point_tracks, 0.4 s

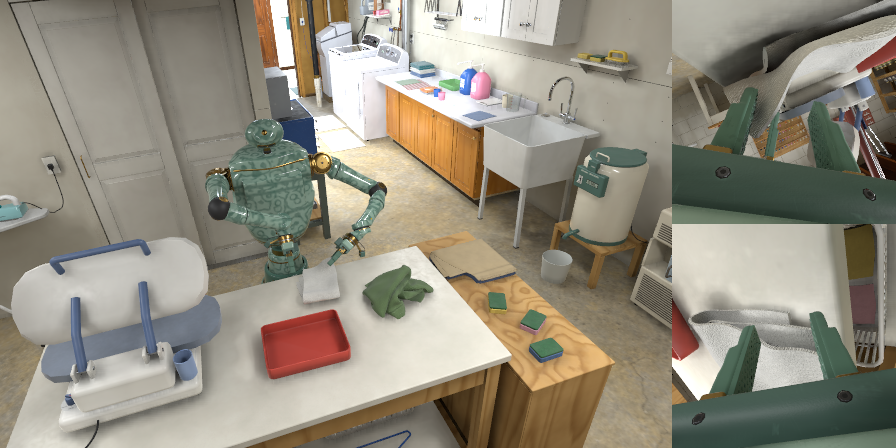R -189 201 1869, 22 97 -6, -16 9 98, 44. L -28 169 1877, -68 71 -18, 16 -9 -98, 45. Base. Camera 1162, -8 -86 -51
0: (285.7, 242.2, 1.876)
1: (291.9, 269.3, 1.838)
2: (291.1, 269.1, 1.901)
10: (347.1, 241.9, 1.899)
11: (329.7, 261.8, 1.845)
12: (327.6, 261.8, 1.909)
base: (0.000, 0.000, 0.000)

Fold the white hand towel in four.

0: (281.4, 237.1, 1.854)
1: (287.8, 264.5, 1.819)
2: (287.0, 264.1, 1.883)
10: (350.0, 235.9, 1.912)
11: (333.1, 255.5, 1.858)
12: (330.9, 256.0, 1.922)
